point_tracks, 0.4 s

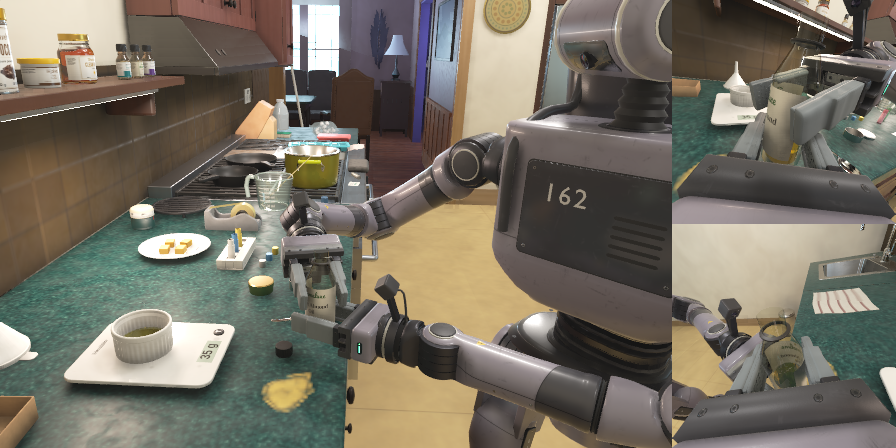R -20 107 732, 21 57 -79, -97 5 -22, 48. L -41 140 767, -89 -16 43, 46 -28 84, 50. Camera 468, 2 -95 -33
0: (308.2, 246.0, 0.827)
1: (344.1, 293.6, 0.739)
2: (298.7, 297.3, 0.724)
10: (380.4, 333.2, 0.715)
11: (319.7, 303.7, 0.796)
12: (296.8, 323.4, 0.738)

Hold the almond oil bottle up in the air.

0: (308.6, 245.7, 0.828)
1: (353.3, 292.6, 0.743)
2: (289.1, 297.8, 0.722)
10: (380.4, 333.2, 0.715)
11: (318.0, 305.0, 0.792)
12: (298.5, 322.0, 0.742)
